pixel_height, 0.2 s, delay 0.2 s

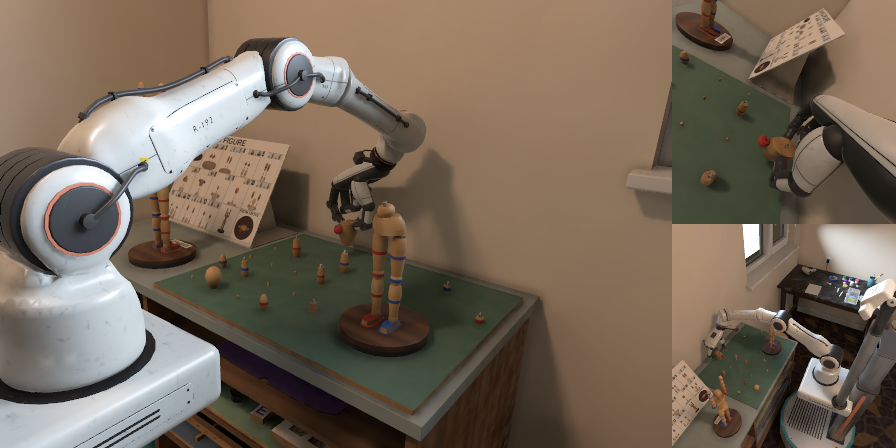R 47 353 1148, 0 100 0, -64 0 77, 18, tips 24 39 155, 25 93 157, 9 62 90, -14 59 81, -31 59 73. Base. Camera 435, 1 29 96, 100 -4 0

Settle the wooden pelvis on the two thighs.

R349220102500506500485t501512496i502489496m500501500r499501499l500500499 B500500500
